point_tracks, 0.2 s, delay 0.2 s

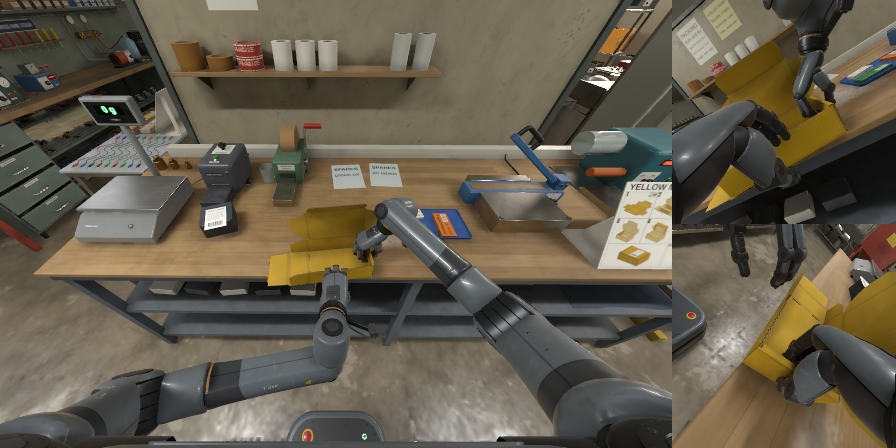R 117 117 783, 15 66 73, -99 15 6, 4, tips 15 41 121, 25 60 122, 6 62 121, -14 63 120. L 19 186 669, 10 27 96, 8 96 -28, 43, tips 17 -18 124, 26 -76 125, 6 -78 125, -15 -77 121. Base. Head 0 46. Camera 1535, 0 -70 -71
0: (366.9, 235.0, 0.695)
1: (371.8, 255.9, 0.782)
2: (365.1, 256.8, 0.784)
3: (0.015, 0.041, 0.121)
4: (0.025, 0.060, 0.122)
5: (0.006, 0.062, 0.121)
6: (-0.014, 0.063, 0.120)
10: (337.6, 285.2, 0.555)
11: (342.2, 296.2, 0.661)
12: (340.3, 274.6, 0.678)
13: (0.017, -0.018, 0.124)
14: (0.026, -0.076, 0.125)
15: (0.006, -0.078, 0.125)
16: (-0.015, -0.077, 0.121)
base: (0.000, 0.000, 0.000)
head: (0.001, 0.800)

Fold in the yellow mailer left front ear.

0: (367.1, 237.9, 0.708)
1: (371.9, 258.5, 0.794)
2: (366.1, 259.3, 0.796)
3: (0.022, 0.071, 0.104)
4: (0.023, 0.042, 0.116)
5: (0.006, 0.058, 0.120)
6: (-0.014, 0.062, 0.119)
10: (291.1, 272.9, 0.545)
11: (310.5, 289.5, 0.642)
12: (311.2, 265.7, 0.664)
13: (0.017, -0.014, 0.124)
14: (0.027, -0.079, 0.125)
15: (0.006, -0.079, 0.125)
16: (-0.016, -0.080, 0.121)
